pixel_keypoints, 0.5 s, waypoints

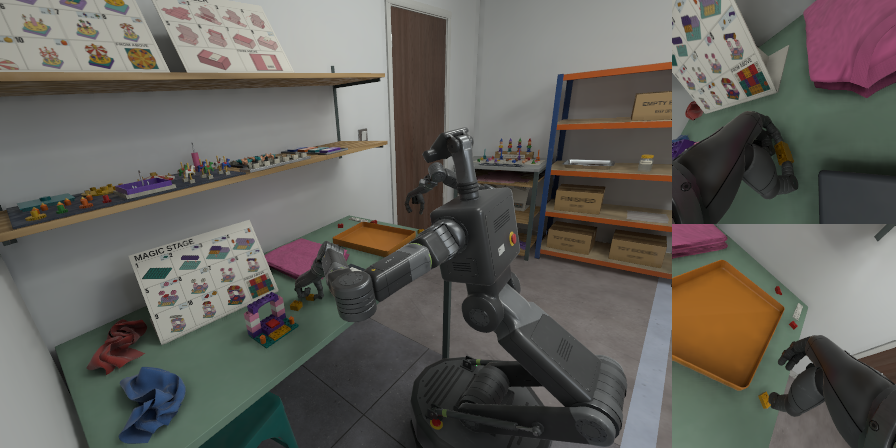R 390 -65 1587, 9 94 34, -72 -17 67, 44, tips 15 17 125, 24 76 125, 6 76 125, -10 40 66, -21 39 60. L -93 273 1171, 10 94 34, 95 2 -32, 16, tips 17 -25 106, 18 -67 108, 6 -44 71, -10 -40 63, -21 -40 57. Base. Camera 648, -9 -94 -34

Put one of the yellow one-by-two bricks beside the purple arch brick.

R577444500582480503573478497t500500500i500500500m500500500r500500500l500500500 L465546478472592480467590477t500489496i502512495m500500494r500499494l500499496 B500500500
